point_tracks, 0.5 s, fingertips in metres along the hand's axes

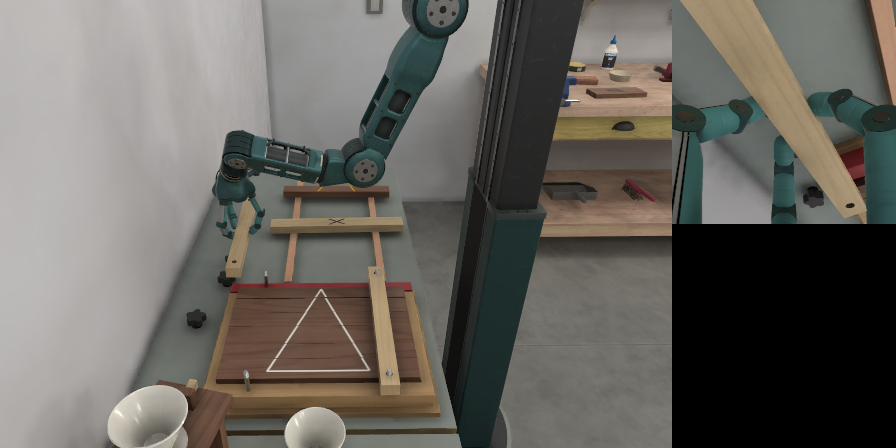R -236 12 1232, 1 86 52, 53 43 -73, 37, tips 0 -25 150, 26 15 152, -22 12 151. Base. Camera 739, -1 -86 -52
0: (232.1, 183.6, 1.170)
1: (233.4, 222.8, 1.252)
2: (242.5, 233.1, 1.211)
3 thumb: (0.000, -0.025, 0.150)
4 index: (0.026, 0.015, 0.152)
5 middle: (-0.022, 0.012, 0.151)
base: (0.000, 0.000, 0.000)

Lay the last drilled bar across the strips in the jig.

0: (233.5, 203.0, 1.054)
1: (236.4, 246.7, 1.131)
2: (243.9, 255.5, 1.100)
3 thumb: (0.000, -0.017, 0.147)
4 index: (0.007, 0.005, 0.144)
5 middle: (-0.008, 0.005, 0.144)
